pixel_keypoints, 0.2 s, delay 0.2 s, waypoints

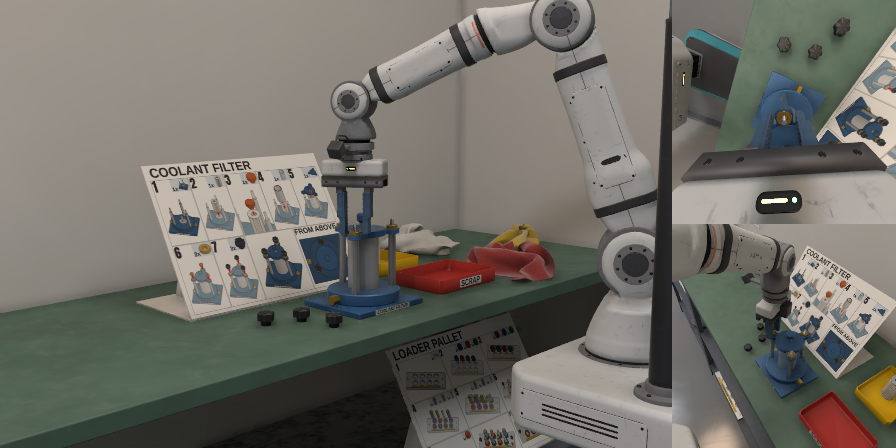R 34 5 1518, 1 99 15, -96 -3 29, 32. Camera 401, -1 -99 -16

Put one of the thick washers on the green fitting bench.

R518402501527502502509502498
